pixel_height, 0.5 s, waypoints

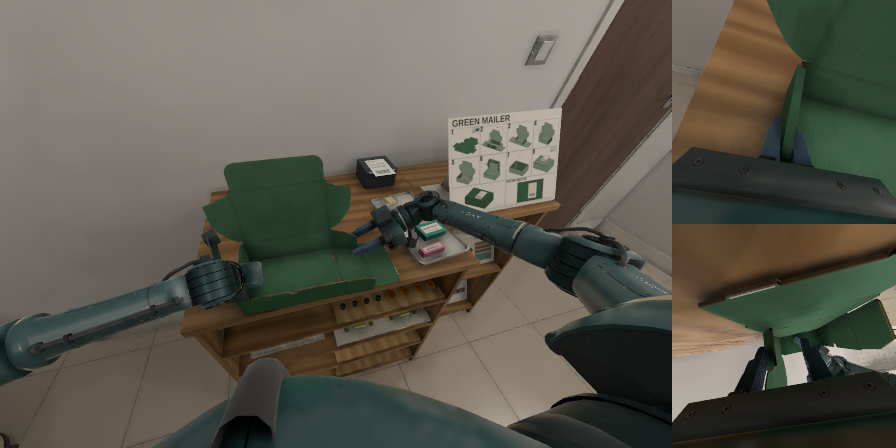R 50 454 426, -87 44 -21, 24 0 -97, 46. L -218 469 336, -14 78 62, 97 -2 24, 10. Base. Head -15 42. Camera 499, 0 67 74, 100 0 0

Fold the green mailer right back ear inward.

R340259043503504482512 L244276026500500500498 B500500500
